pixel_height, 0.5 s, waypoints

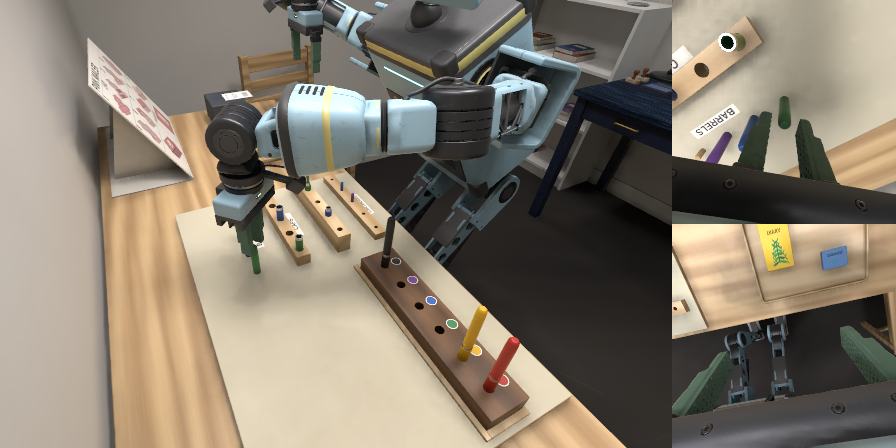R -73 289 1034, 0 100 0, -47 0 88, 110. L -138 446 496, -1 100 0, -32 0 -95, 26. Base. Camera 534, 1 63 78, 100 -2 0

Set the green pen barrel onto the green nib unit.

R305060245 L254257047 B500500500
